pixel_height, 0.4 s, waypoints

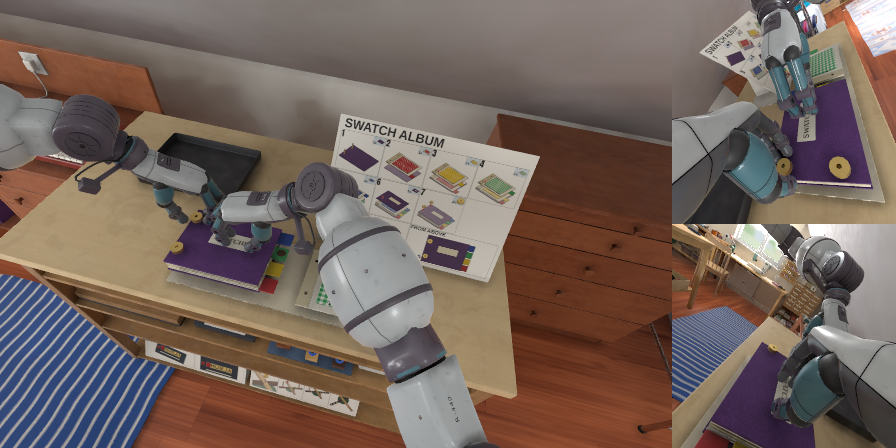R -161 573 415, -28 96 7, -93 -29 22, 26, tips 21 35 153, 30 81 155, 6 82 154. L -270 578 484, -1 100 1, -97 -1 -25, 30, tips 21 -33 153, 34 -83 155, 9 -83 155. Base. Camera 672, 6 77 64, 100 -7 0

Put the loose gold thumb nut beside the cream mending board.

R238241095500500500504t499496501i500500500m500500500 L195213094498563500499t500500500i500500500m500500500 B500500500
